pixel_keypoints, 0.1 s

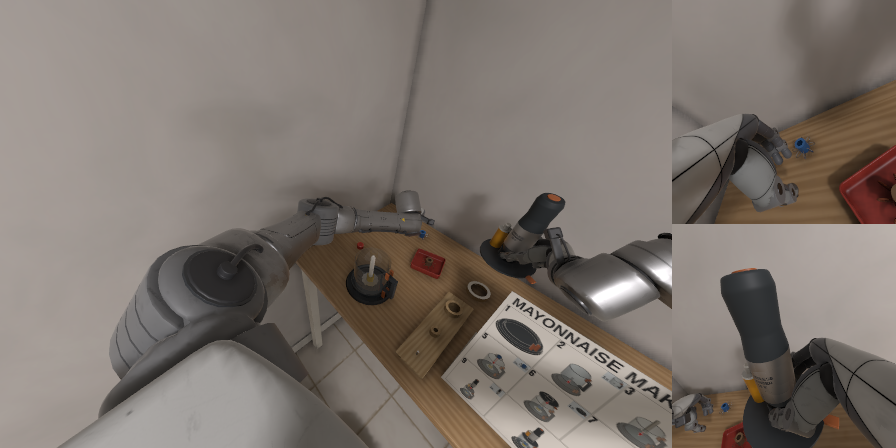R 438 67 574, -26 8 96, 93 -26 27, 37, tips 14 23 134, 26 75 135, 7 77 136, -11 47 60. L 318 24 962, 4 72 69, -56 59 -58, 36, tips 14 -25 134, 26 -77 136, 7 -76 135, -11 -44 71. Base. Camera 725, 0 -76 -66

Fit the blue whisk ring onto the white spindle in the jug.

R736542497670543501682535494t502537487i497481495m499480492r500499500 L579471512571511508576496515t500500500i500500500m500500500r500500500 B500500500
